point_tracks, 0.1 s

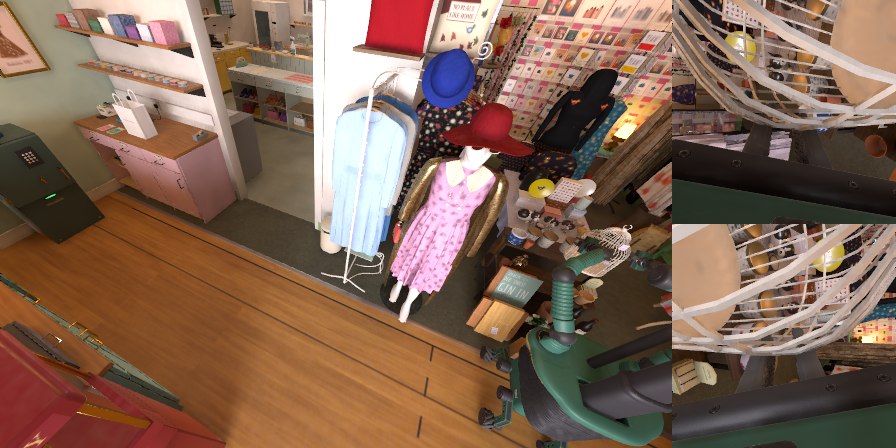R 1818 187 1544, 25 -24 94, 17 -94 -28, 22. L 1586 110 1602, 34 -21 92, -27 91 31, 23. Base. Camera 1675, 5 -71 -70
0: (639.7, 259.6, 1.431)
1: (620.4, 255.5, 1.550)
2: (623.8, 249.4, 1.538)
10: (587.4, 245.2, 1.492)
11: (574.5, 242.7, 1.609)
12: (578.3, 236.9, 1.595)
base: (0.000, 0.000, 0.000)

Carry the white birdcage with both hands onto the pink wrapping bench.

0: (642.6, 254.7, 1.393)
1: (622.2, 250.5, 1.512)
2: (625.9, 244.3, 1.500)
10: (593.7, 241.7, 1.447)
11: (580.6, 239.4, 1.562)
12: (584.5, 233.5, 1.549)
